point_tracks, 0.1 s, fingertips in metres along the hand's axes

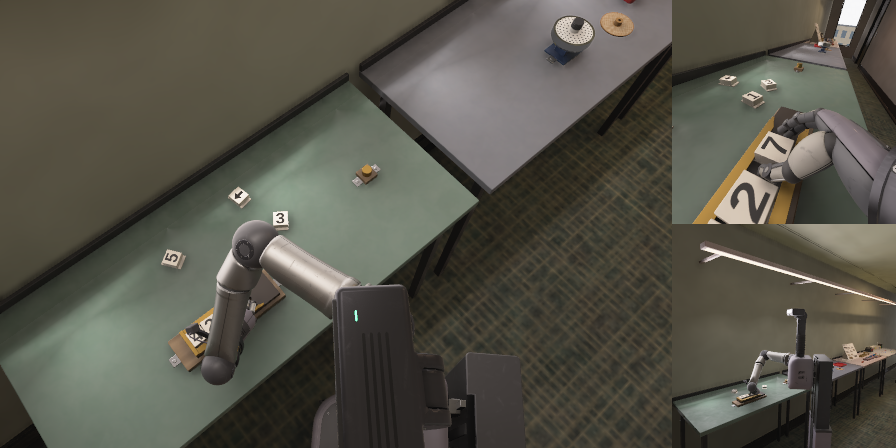R -247 206 1303, -42 -15 89, 78 -56 27, 49, tips 13 8 105, 20 70 105, 5 70 105, -8 33 55. Base. Camera 1311, 0 -44 -90
0: (245.5, 324.9, 1.195)
1: (219.8, 317.7, 1.293)
2: (243.7, 300.4, 1.312)
3 thumb: (0.013, 0.008, 0.105)
4 index: (0.020, 0.070, 0.105)
5 middle: (0.005, 0.070, 0.105)
6 ring: (-0.008, 0.033, 0.055)
base: (0.000, 0.000, 0.000)

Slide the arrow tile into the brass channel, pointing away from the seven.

0: (244.4, 323.7, 1.187)
1: (218.7, 316.6, 1.285)
2: (242.7, 299.1, 1.304)
6 ring: (-0.008, 0.034, 0.055)
